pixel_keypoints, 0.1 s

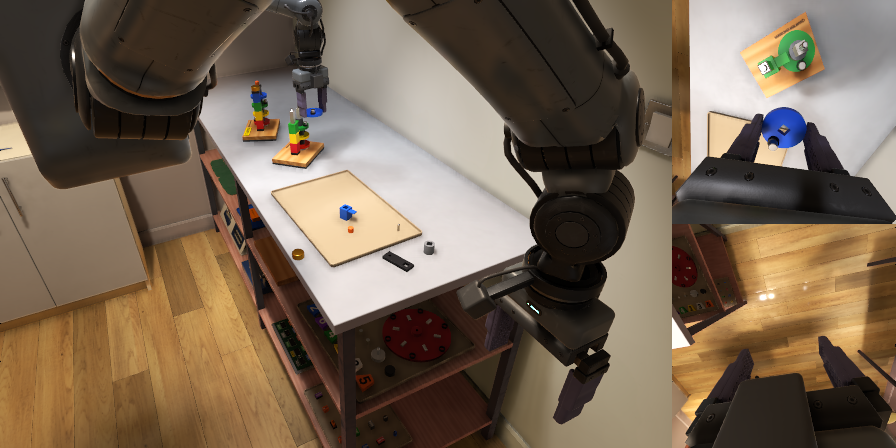R 213 161 509, 3 82 57, 43 50 -75, 94. L -69 -342 1390, 4 83 56, 84 -33 43, 57. Base. Camera 686, -3 -82 -57

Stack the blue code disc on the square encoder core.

R718596500 L465251515479309510458315519 B500500500
